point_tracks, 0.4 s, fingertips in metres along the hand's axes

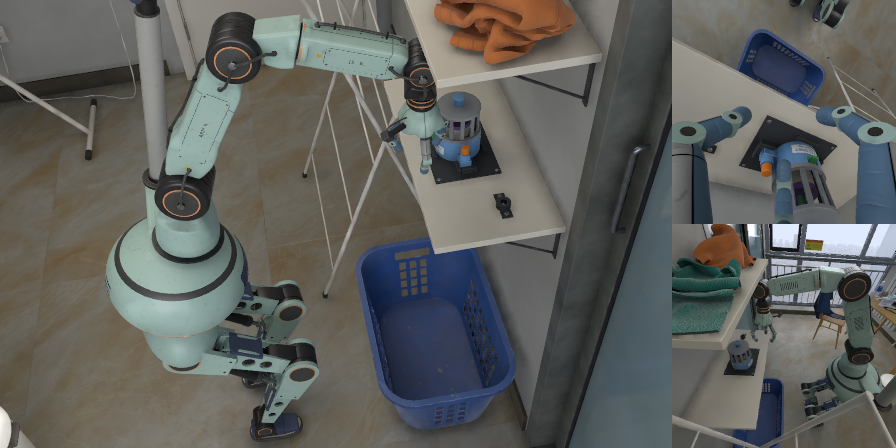R 178 -154 1634, 7 58 81, -15 -80 58, 77, tips 0 -46 146, 40 23 146, -40 23 146. Base. Camera 1245, -9 -66 -75
0: (419.9, 111.5, 1.537)
1: (423.4, 168.0, 1.606)
2: (413.9, 134.2, 1.662)
3 thumb: (0.000, -0.046, 0.146)
4 index: (0.040, 0.023, 0.146)
5 middle: (-0.040, 0.023, 0.146)
base: (0.000, 0.000, 0.000)

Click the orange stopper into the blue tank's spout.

0: (391.7, 115.5, 1.531)
1: (396.2, 172.1, 1.599)
2: (387.6, 138.2, 1.656)
4 index: (0.041, 0.024, 0.146)
5 middle: (-0.041, 0.023, 0.146)
